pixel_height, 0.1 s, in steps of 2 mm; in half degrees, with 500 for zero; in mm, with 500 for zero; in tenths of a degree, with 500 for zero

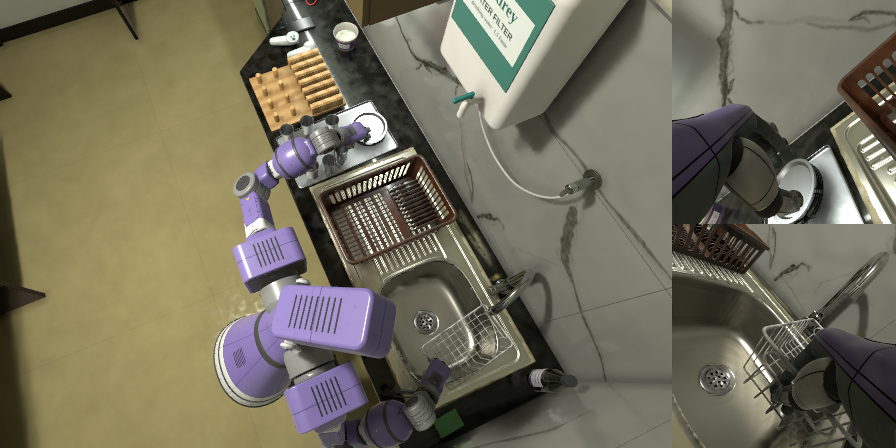R 278 1382 26, 16 98 14, 58 -20 79, 0, tips 20 50 124, 24 57 127, 5 41 121, -10 44 55. L 50 1245 779, 9 95 30, -84 24 -48, 34, tips 15 -22 124, 24 -71 125, 6 -71 125, -10 -40 66. Base. Camera 2293, -2 94 35, 100 2 0

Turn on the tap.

R431367456501500499500t500529484i494472487m500498499r500499501 L369146534512509494500t500500500i500500500m500499500r500499500 B500500500
